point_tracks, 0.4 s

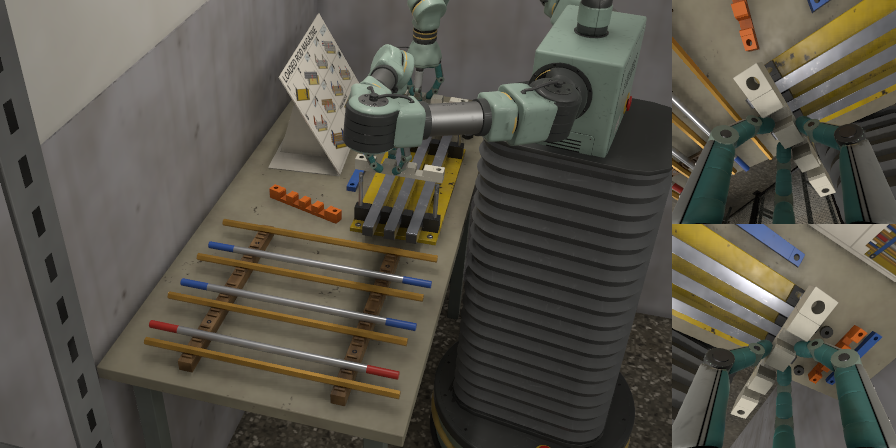R 217 -331 2097, 0 81 58, 28 -56 78, 27, tips 0 -23 147, 19 11 146, -17 10 147. L 118 -131 1821, 1 81 59, 28 -56 78, 27, tips 0 23 147, 18 -10 146, -18 -11 146. Base. Camera 1119, 0 -81 -58
0: (422.8, 50.2, 2.027)
1: (417.9, 98.0, 2.078)
2: (421.7, 90.0, 2.115)
3: (0.000, -0.023, 0.147)
4: (0.019, 0.011, 0.146)
5: (-0.017, 0.010, 0.147)
10: (389.4, 116.4, 1.751)
11: (390.2, 158.8, 1.840)
12: (385.3, 169.6, 1.803)
13: (0.000, 0.023, 0.147)
14: (0.018, -0.010, 0.146)
15: (-0.018, -0.011, 0.146)
base: (0.000, 0.000, 0.000)

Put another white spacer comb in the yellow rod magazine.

0: (421.8, 52.6, 2.030)
1: (418.6, 99.0, 2.087)
2: (420.8, 93.4, 2.113)
3: (0.000, -0.014, 0.143)
4: (0.013, 0.003, 0.142)
5: (-0.010, 0.000, 0.142)
10: (389.1, 118.6, 1.756)
11: (389.2, 162.4, 1.839)
12: (385.9, 169.9, 1.814)
13: (0.000, 0.013, 0.143)
14: (0.011, -0.001, 0.142)
15: (-0.011, -0.002, 0.141)
